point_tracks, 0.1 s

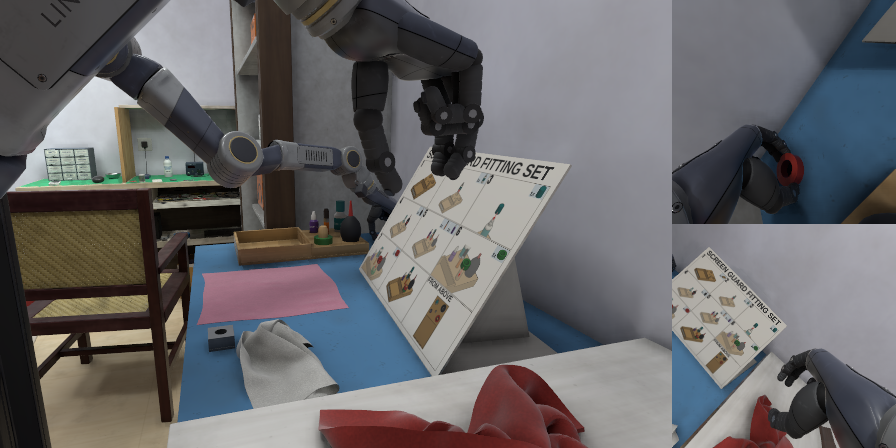R 70 -46 355, 18 93 31, 87 -30 38, 40, tips 15 19 124, 24 74 125, 6 74 125, -10 40 66, -21 39 59. L 132 31 1157, -2 89 46, -99 3 -10, 39, tips 16 -22 124, 24 -76 126, 6 -75 125, -10 -40 57, -22 -41 52. Base. Camera 310, 0 -97 -23
0: (399.5, 11.5, 0.318)
1: (389.0, 177.4, 0.344)
2: (446.5, 159.6, 0.367)
3: (0.015, 0.019, 0.124)
4: (0.024, 0.074, 0.125)
5: (0.006, 0.074, 0.125)
6: (-0.010, 0.040, 0.066)
7: (-0.021, 0.039, 0.059)
10: (386.9, 193.5, 1.102)
11: (373.0, 234.6, 1.154)
12: (394.2, 234.0, 1.160)
13: (0.016, -0.022, 0.124)
14: (0.024, -0.076, 0.126)
15: (0.006, -0.075, 0.125)
16: (-0.010, -0.040, 0.057)
17: (-0.022, -0.041, 0.052)
base: (0.000, 0.000, 0.000)

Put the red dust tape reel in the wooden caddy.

0: (399.4, 11.3, 0.318)
1: (388.9, 177.1, 0.344)
2: (446.4, 159.2, 0.367)
4: (0.024, 0.073, 0.125)
10: (386.0, 179.3, 1.091)
11: (374.8, 221.2, 1.145)
12: (390.8, 220.9, 1.148)
13: (0.016, -0.035, 0.121)
14: (0.023, -0.066, 0.124)
15: (0.006, -0.066, 0.123)
16: (-0.010, -0.041, 0.056)
17: (-0.021, -0.041, 0.051)
